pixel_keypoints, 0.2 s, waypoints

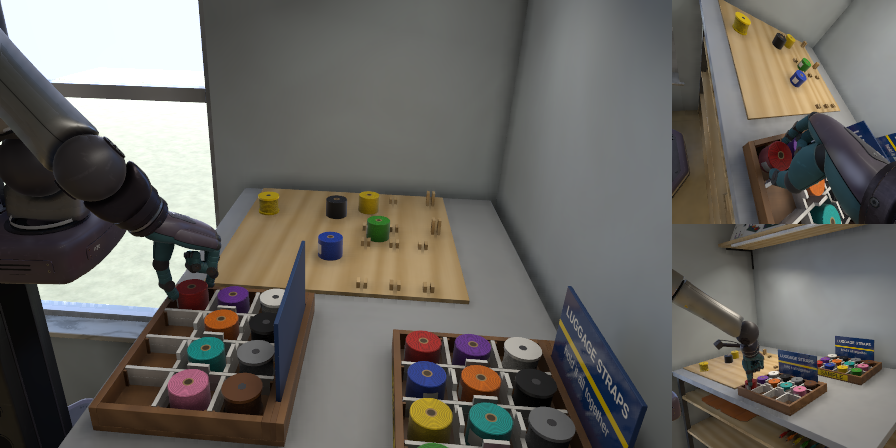R -212 90 760, -2 91 41, 76 -25 59, 27, tips 15 18 124, 15 74 126, 7 45 65, -10 42 57, -22 42 52. Base. Camera 455, 2 -91 -41

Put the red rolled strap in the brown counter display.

R348486504347602510366592498t500507499i501492499m500500500r500500500l500500500
